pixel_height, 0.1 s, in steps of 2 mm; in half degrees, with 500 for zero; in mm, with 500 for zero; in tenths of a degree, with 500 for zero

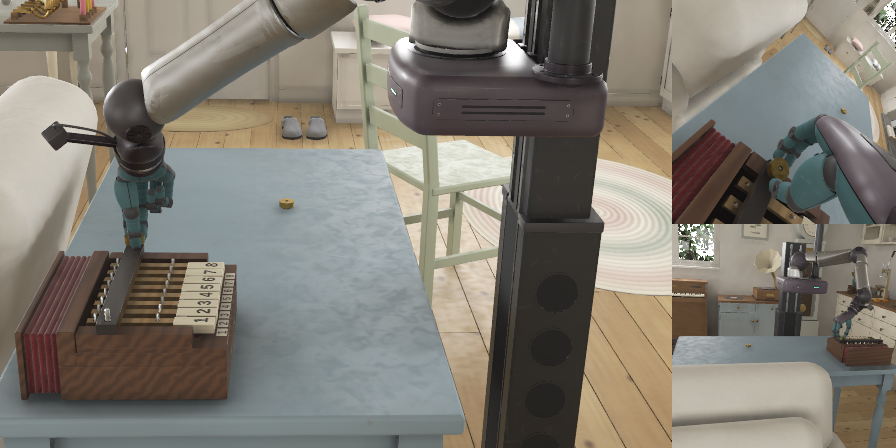R -267 528 1299, 0 100 -1, -13 1 99, 20, tips 14 28 124, 24 64 125, 6 63 125, -10 43 56, -22 42 51. Base. Camera 1431, 1 36 93, 100 -2 0

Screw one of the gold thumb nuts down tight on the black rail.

R133234451501523499504t503496500i499503500m500502500r500499500l501500500 B500500500
